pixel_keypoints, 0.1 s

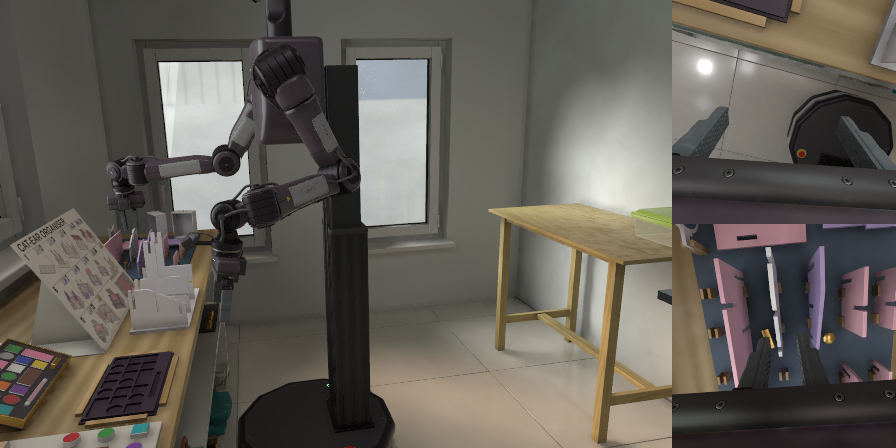R -721 6 1721, 1 91 42, 98 -8 17, 26. L -259 185 1101, -13 98 16, -34 -20 92, 110. Base. Camera 1251, -3 -97 -22

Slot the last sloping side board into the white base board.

R289461504287508504301507504 L390544500 B500500500
